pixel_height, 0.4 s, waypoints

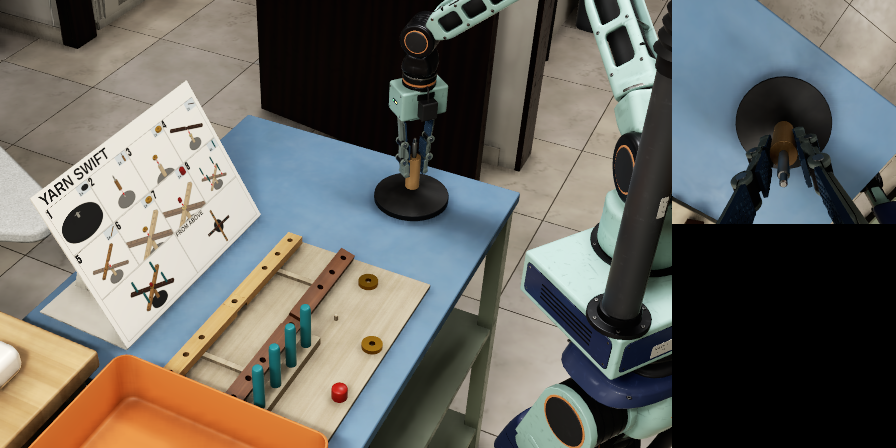R 159 1103 1592, 0 100 -1, 92 0 39, 26. Base. Camera 1191, 0 62 79, 100 -1 0

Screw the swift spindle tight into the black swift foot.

R413163088500576499475 B499500500
